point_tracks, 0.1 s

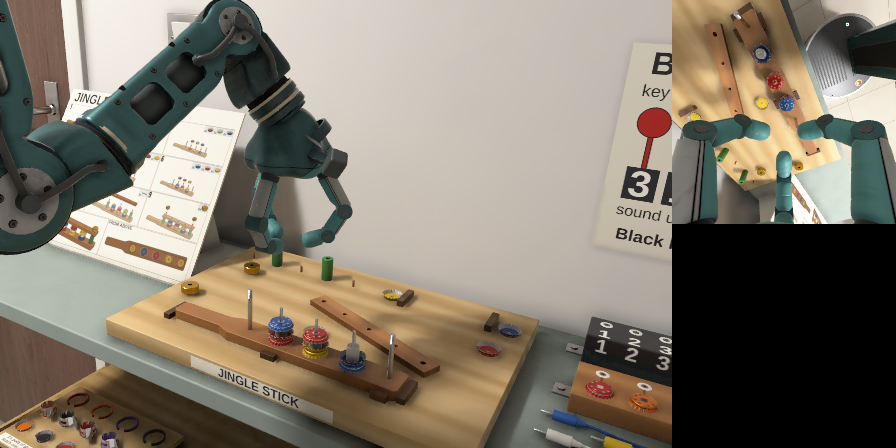R -58 27 684, -5 94 32, -100 -2 -9, 35, tips 0 -26 136, 22 13 137, -22 13 137. Base. Camera 414, 5 -94 -33
0: (288.4, 144.9, 0.645)
1: (308.8, 246.2, 0.686)
2: (262.2, 245.2, 0.681)
3: (0.000, -0.026, 0.136)
4: (0.022, 0.013, 0.137)
5: (-0.022, 0.013, 0.137)
base: (0.000, 0.000, 0.000)

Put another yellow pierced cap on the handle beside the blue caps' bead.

0: (293.8, 157.3, 0.656)
1: (313.6, 257.9, 0.692)
2: (268.0, 254.2, 0.696)
